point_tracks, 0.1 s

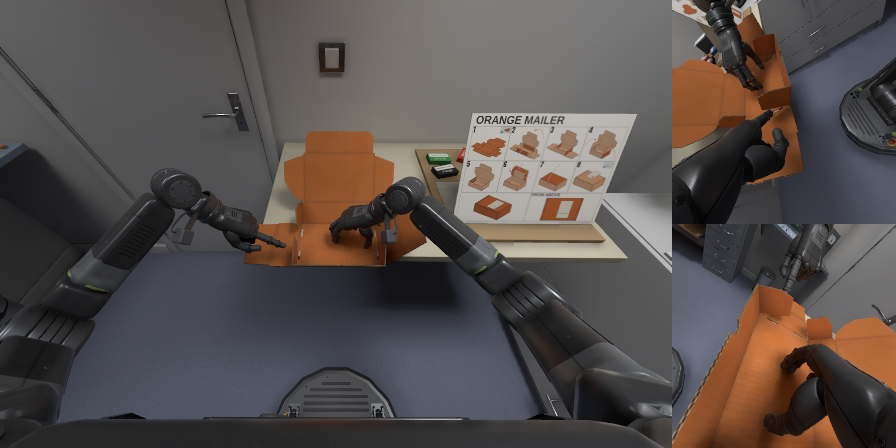R 44 51 671, 0 63 77, -96 -21 17, 70, tips 15 5 124, 23 89 125, 6 89 125, -10 41 65, -22 40 59. L -238 68 613, -19 67 72, -95 5 -31, 0, tips 34 -83 87, 28 -145 95, 5 -40 64, -10 -38 58, -21 -37 54. Base. Camera 1444, 0 -64 -77
0: (353.3, 212.6, 0.578)
1: (366.3, 244.5, 0.664)
2: (335.4, 237.4, 0.679)
3: (0.015, 0.005, 0.124)
4: (0.023, 0.089, 0.125)
5: (0.006, 0.089, 0.125)
6: (-0.010, 0.041, 0.065)
7: (-0.022, 0.040, 0.059)
10: (238.3, 217.4, 0.527)
11: (238.7, 249.7, 0.610)
12: (247.0, 249.0, 0.616)
13: (0.034, -0.083, 0.087)
14: (0.028, -0.145, 0.095)
15: (0.005, -0.040, 0.064)
16: (-0.010, -0.038, 0.058)
17: (-0.021, -0.037, 0.054)
base: (0.000, 0.000, 0.000)

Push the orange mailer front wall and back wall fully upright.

0: (353.6, 214.9, 0.584)
1: (366.8, 246.4, 0.668)
2: (335.7, 239.4, 0.684)
3: (0.015, 0.004, 0.125)
4: (0.024, 0.090, 0.125)
5: (0.006, 0.090, 0.126)
7: (-0.021, 0.040, 0.058)
10: (229.1, 209.7, 0.534)
11: (236.4, 241.6, 0.623)
12: (244.3, 241.3, 0.626)
14: (0.027, -0.146, 0.093)
16: (-0.010, -0.037, 0.059)
17: (-0.021, -0.037, 0.055)
